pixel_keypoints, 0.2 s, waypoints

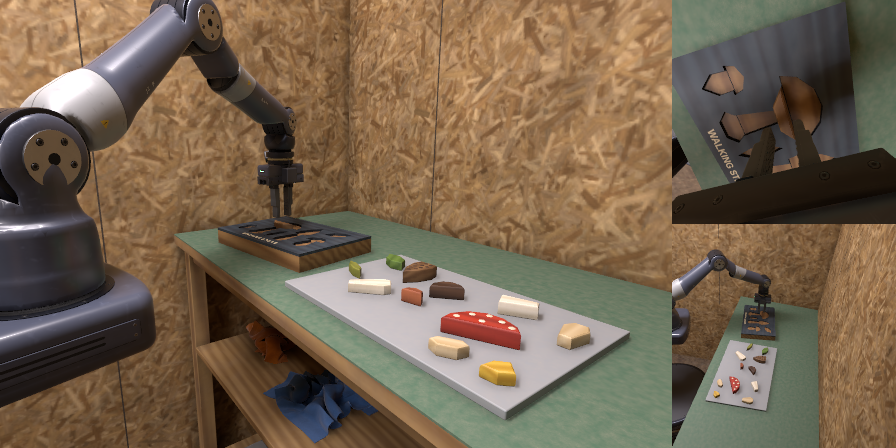R -138 -31 1074, 0 98 21, 71 -16 69, 25. Camera 286, 0 -98 -22

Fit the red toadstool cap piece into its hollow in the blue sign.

R450402467439478450463470484
